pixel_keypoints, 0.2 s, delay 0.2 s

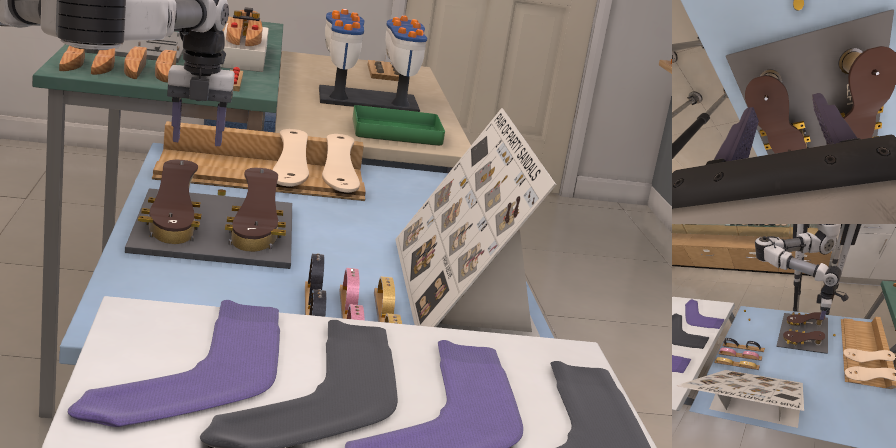R -247 -156 1957, -11 93 34, 99 10 6, 64. Base. Camera 687, 12 -93 -34

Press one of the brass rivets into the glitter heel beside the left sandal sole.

R391266544372359544400363543 B500500500
